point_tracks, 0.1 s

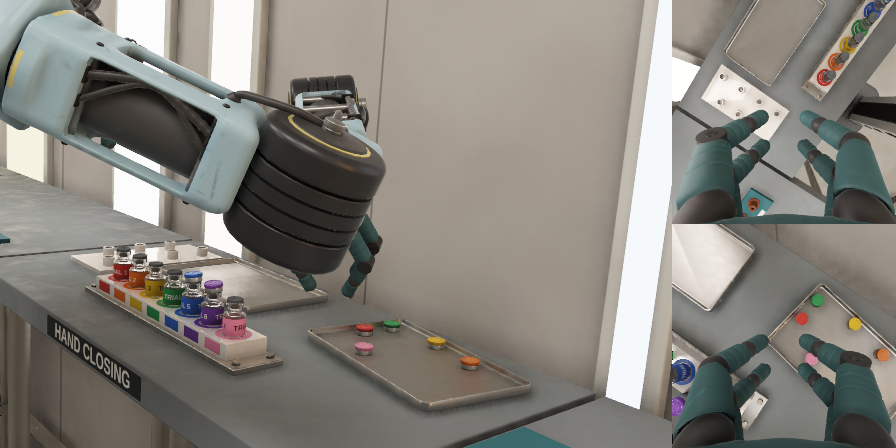R -4 60 997, 4 82 57, 96 12 -24, 31, tips 19 -24 131, 19 23 131, -19 24 132, -19 -23 131. L -341 -126 1248, 18 98 10, -26 15 -95, 31, tips 19 24 131, 19 -24 131, -19 -24 131, -19 24 131. Base. Camera 332, 7 -98 -18
0: (327.1, 188.4, 0.928)
1: (311.5, 270.2, 1.003)
2: (352.4, 275.9, 0.990)
3: (0.019, -0.024, 0.131)
4: (0.019, 0.023, 0.131)
5: (-0.019, 0.024, 0.132)
6: (-0.019, -0.023, 0.131)
10: (89.4, 58.8, 1.235)
11: (97.4, 139.9, 1.223)
12: (115.4, 138.0, 1.272)
13: (0.019, 0.024, 0.131)
14: (0.019, -0.024, 0.131)
15: (-0.019, -0.024, 0.131)
16: (-0.019, 0.024, 0.131)
base: (0.000, 0.000, 0.000)

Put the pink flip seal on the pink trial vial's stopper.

0: (358.4, 220.1, 0.926)
1: (346.5, 299.6, 1.003)
2: (386.5, 306.7, 0.985)
3: (0.019, -0.023, 0.132)
4: (0.019, 0.024, 0.131)
5: (-0.019, 0.024, 0.131)
10: (89.5, 58.8, 1.235)
11: (97.4, 139.9, 1.223)
12: (115.4, 138.0, 1.272)
